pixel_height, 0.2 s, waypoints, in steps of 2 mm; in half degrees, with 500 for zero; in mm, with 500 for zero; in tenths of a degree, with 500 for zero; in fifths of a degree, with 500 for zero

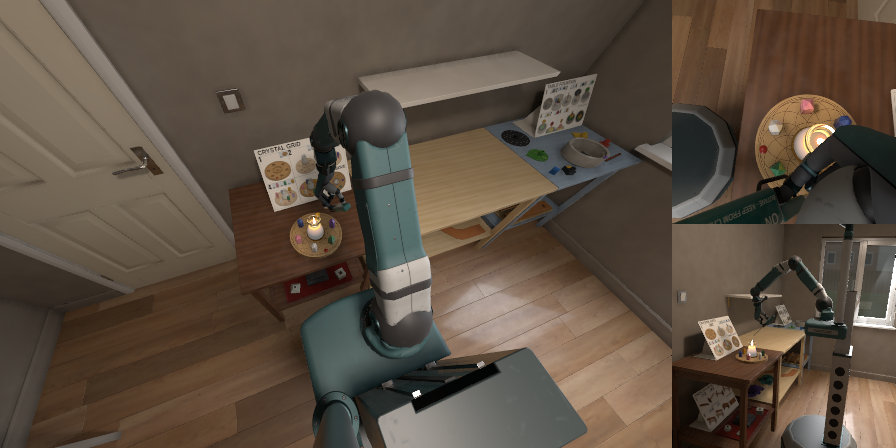R 7 629 505, 64 69 -35, -71 70 8, 18, tips 15 24 124, 15 69 125, 6 44 64. Base. Head -19 56. Camera 1661, 0 83 56, 100 0 0

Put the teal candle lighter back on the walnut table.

R340202517514512503485t500509499i501491498m500501499 B500500500
